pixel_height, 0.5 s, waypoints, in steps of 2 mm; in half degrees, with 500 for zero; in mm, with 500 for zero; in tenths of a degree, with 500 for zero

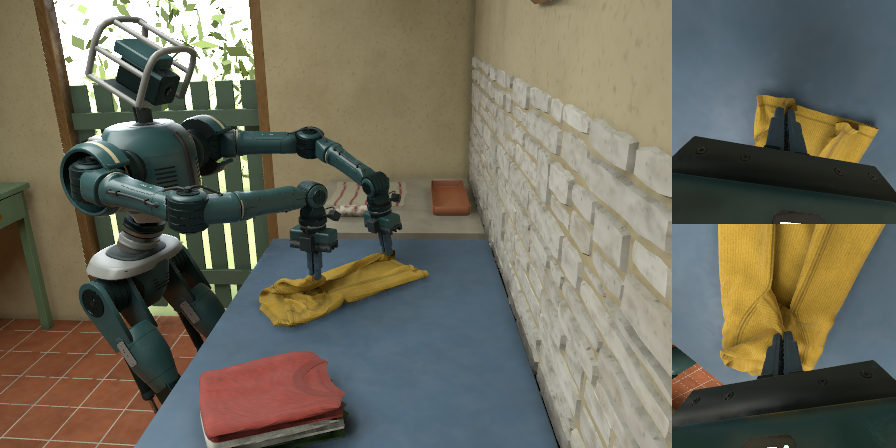R -76 577 1314, -1 100 0, 90 1 -43, 3. L 123 615 1549, 15 99 8, 61 -3 -79, 3. Base. Camera 1449, -1 32 95, 100 4 0

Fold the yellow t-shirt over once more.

R317285422500489500502 L387253413500500501501 B500500500
